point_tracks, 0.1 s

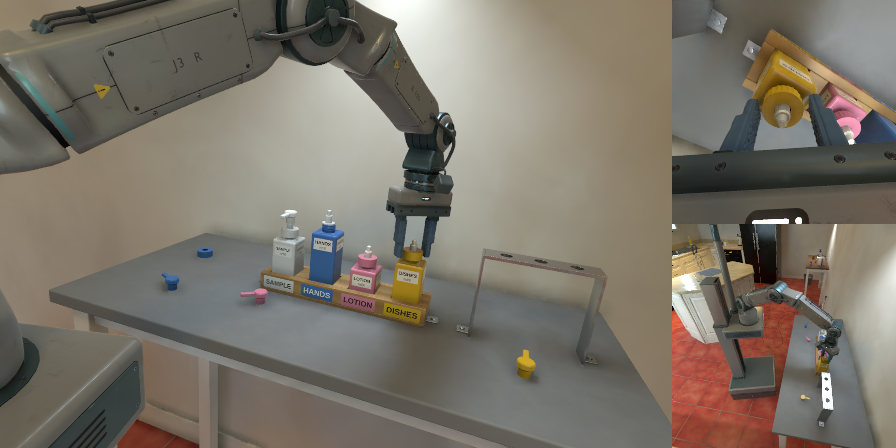R 147 51 758, -9 96 25, -96 -1 -29, 47. Base. Camera 367, 8 -96 -26
0: (420.0, 187.9, 0.728)
1: (426.8, 249.2, 0.768)
2: (395.5, 249.5, 0.749)
base: (0.000, 0.000, 0.000)

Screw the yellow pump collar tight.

0: (420.1, 188.0, 0.728)
1: (422.9, 249.3, 0.766)
2: (399.6, 249.5, 0.751)
